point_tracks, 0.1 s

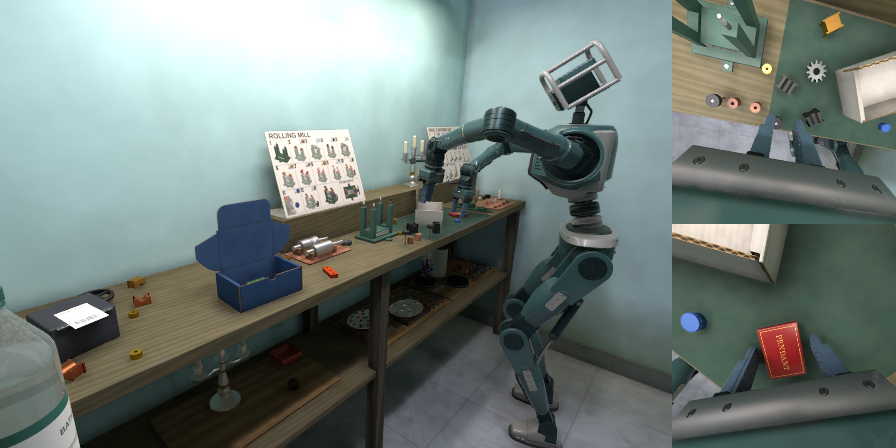R 584 -50 1798, -17 96 23, -23 -26 94, 70. L 348 -97 1452, -13 91 39, 71 -19 68, 26. Base. Camera 449, 0 -96 -27
0: (463.0, 188.1, 1.771)
1: (461.8, 214.9, 1.756)
2: (451.9, 210.4, 1.840)
10: (432.0, 168.0, 1.406)
11: (428.2, 197.2, 1.468)
12: (421.7, 198.9, 1.437)
base: (0.000, 0.000, 0.000)

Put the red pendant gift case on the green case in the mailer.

0: (462.9, 188.4, 1.771)
1: (460.4, 214.6, 1.768)
2: (453.2, 211.3, 1.829)
10: (431.9, 168.0, 1.406)
11: (428.1, 197.2, 1.468)
12: (421.6, 198.9, 1.437)
